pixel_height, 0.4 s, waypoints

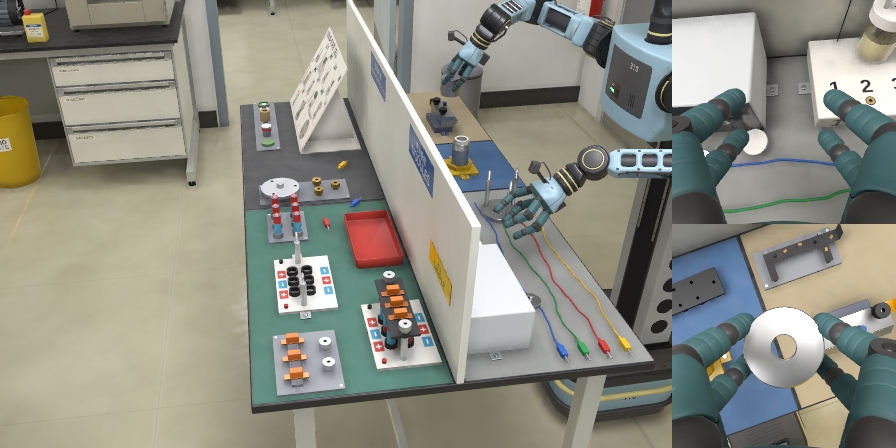R 336 775 2031, -50 86 11, 21 -1 98, 42, tips 19 -29 131, 19 29 131, -19 31 130, -19 -31 130. L 376 848 1342, -80 59 -12, -9 7 99, 57, tips 19 37 131, 19 -36 131, -19 -38 131, -19 37 131. Base. Camera 980, -1 53 84, 100 2 0

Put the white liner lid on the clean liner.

R451079205500500500486t500512498i501478493m501473492r501527491 L512234100510491493501t500500500i500500500m500500500r500501500 B500500500
